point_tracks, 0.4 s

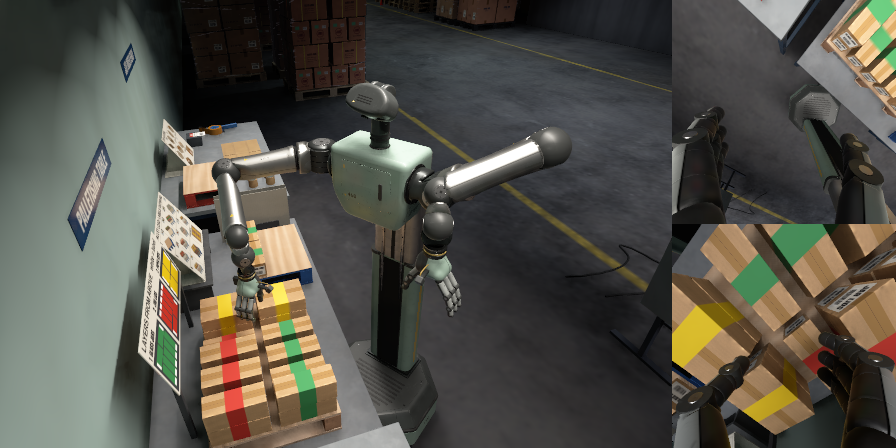R -293 299 1519, 4 83 56, -33 54 -78, 79, tips 0 -49 145, 23 47 147, 0 47 147, -23 47 147. L 257 196 1167, 3 83 55, -78 -32 53, 126, tips 0 76 145, 23 -74 147, 0 -74 147, -23 -74 147. Base. Camera 1364, -3 -84 -55
0: (247.6, 281.3, 1.452)
1: (259.3, 297.3, 1.557)
2: (246.1, 316.4, 1.481)
3: (0.000, -0.049, 0.145)
4: (0.023, 0.047, 0.147)
5: (0.000, 0.047, 0.147)
6: (-0.023, 0.047, 0.147)
10: (432.5, 260.1, 1.101)
11: (405.3, 283.9, 1.206)
12: (453.3, 305.8, 1.128)
13: (0.000, 0.076, 0.145)
14: (0.023, -0.074, 0.147)
15: (0.000, -0.074, 0.147)
16: (-0.023, -0.074, 0.147)
base: (0.000, 0.000, 0.000)

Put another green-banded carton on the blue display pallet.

0: (260.4, 302.0, 1.359)
1: (268.7, 317.3, 1.466)
2: (261.8, 339.7, 1.385)
10: (432.8, 260.3, 1.101)
11: (405.5, 284.0, 1.206)
12: (453.5, 305.9, 1.128)
